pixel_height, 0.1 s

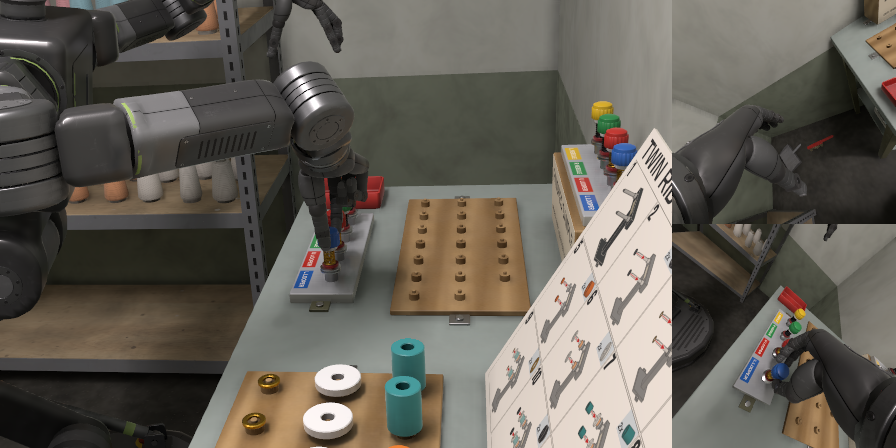R -43 427 993, 1 100 4, 13 -4 99, 26, tips 14 27 124, 24 68 126, 6 68 126, -10 43 55, -22 42 51. L -79 311 1562, 0 100 0, -99 0 -12, 96, tips 15 12 123, 21 -106 124, 4 -106 125, -13 -107 122, -28 -104 102. Base. Camera 508, -3 39 92, 100 7 0

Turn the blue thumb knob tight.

R326231081500440500506t500497500i500504500m500503500r500500501l500500500 L304048196500500500500 B500500500
